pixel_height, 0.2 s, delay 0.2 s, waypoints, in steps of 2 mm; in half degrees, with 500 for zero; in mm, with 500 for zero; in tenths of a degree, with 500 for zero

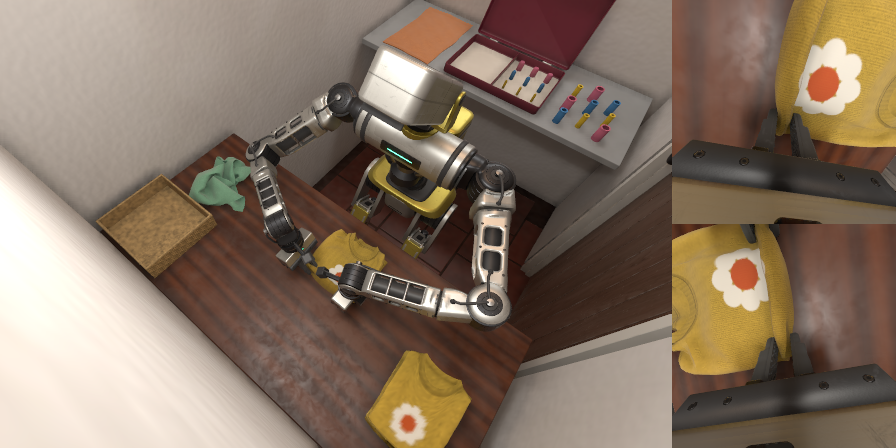R -45 970 422, 36 92 -16, -61 10 -78, 19. L 69 972 329, 1 99 12, 63 -10 77, 19. Base. Camera 1811, 3 86 51, 100 -3 0

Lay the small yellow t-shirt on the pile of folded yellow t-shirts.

R311265418500500501490 L350295419499501500489 B500500500
